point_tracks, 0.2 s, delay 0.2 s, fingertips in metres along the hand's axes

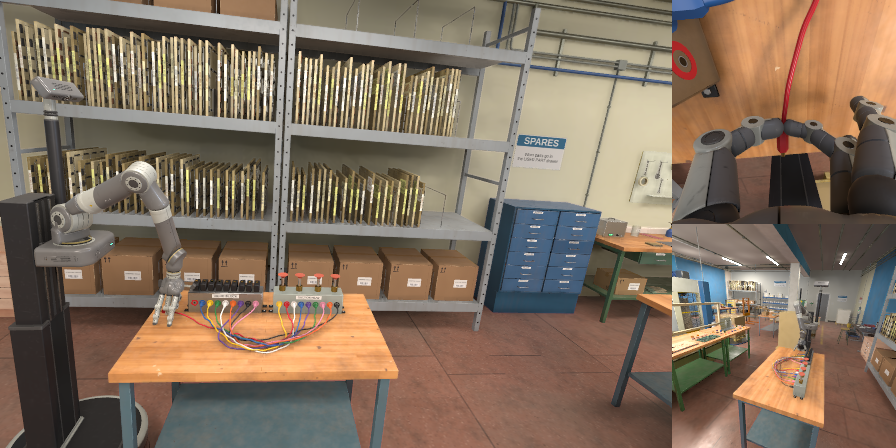R -763 409 1726, -14 97 20, 1 20 -98, 0, tips 0 -13 159, 30 95 176, 0 9 161, -30 99 174. Base. Camera 925, 8 -97 -24
0: (172.0, 286.9, 1.702)
1: (171.6, 310.2, 1.736)
2: (169.8, 312.1, 1.716)
3 thumb: (0.000, -0.013, 0.159)
4 index: (0.030, 0.095, 0.176)
5 middle: (0.000, 0.009, 0.161)
6 ring: (-0.030, 0.099, 0.174)
base: (0.000, 0.000, 0.000)

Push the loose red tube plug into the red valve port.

0: (171.3, 287.1, 1.666)
1: (172.2, 310.2, 1.705)
2: (169.5, 312.2, 1.686)
3 thumb: (0.000, 0.003, 0.148)
4 index: (0.030, 0.094, 0.177)
5 middle: (0.000, -0.016, 0.144)
6 ring: (-0.030, 0.095, 0.176)
